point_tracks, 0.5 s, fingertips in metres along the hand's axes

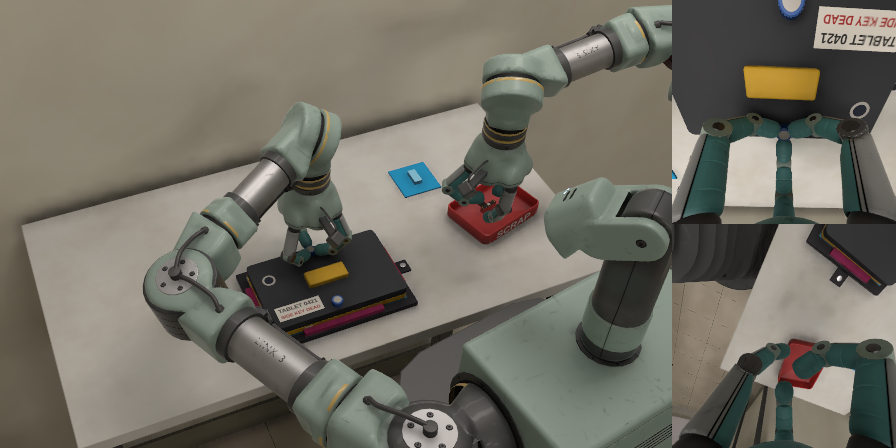R 229 -16 1360, -1 70 72, -39 -66 64, 9, tips 0 0 147, 17 9 108, -16 10 108. L -40 44 1412, -1 70 71, -57 58 -58, 12, tips 0 14 132, 12 -7 132, -12 -7 132. Base. Camera 1081, 1 -70 -72
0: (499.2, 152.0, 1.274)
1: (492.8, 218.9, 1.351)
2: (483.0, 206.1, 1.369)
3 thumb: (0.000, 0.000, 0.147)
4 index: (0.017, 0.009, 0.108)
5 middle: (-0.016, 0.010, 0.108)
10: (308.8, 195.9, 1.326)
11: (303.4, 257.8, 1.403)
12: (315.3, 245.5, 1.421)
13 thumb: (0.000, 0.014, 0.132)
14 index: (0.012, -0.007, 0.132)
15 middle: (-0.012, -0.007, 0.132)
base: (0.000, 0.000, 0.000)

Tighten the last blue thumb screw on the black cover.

0: (499.1, 152.1, 1.274)
1: (492.8, 219.1, 1.351)
2: (482.9, 206.2, 1.369)
3 thumb: (0.000, -0.001, 0.147)
4 index: (0.016, 0.009, 0.108)
10: (308.5, 195.5, 1.326)
11: (302.9, 250.0, 1.413)
12: (315.4, 252.2, 1.410)
13 thumb: (0.000, 0.006, 0.126)
14 index: (0.000, 0.000, 0.123)
15 middle: (-0.001, -0.001, 0.123)
